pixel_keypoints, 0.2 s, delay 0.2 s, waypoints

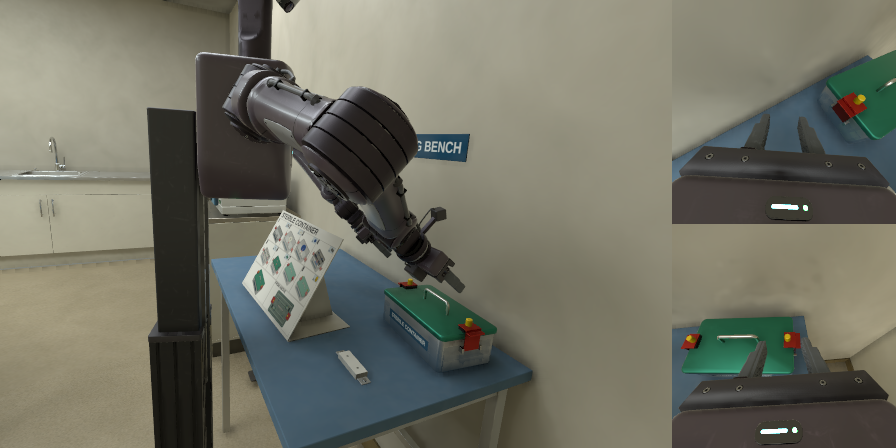R 251 128 792, 68 58 46, 41 22 -88, 50. L 178 95 1228, 68 73 1, -20 20 -96, 40. Base. Camera 506, 6 -97 -22

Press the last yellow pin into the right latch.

R568517473590555477610571476 L527502500 B500500500
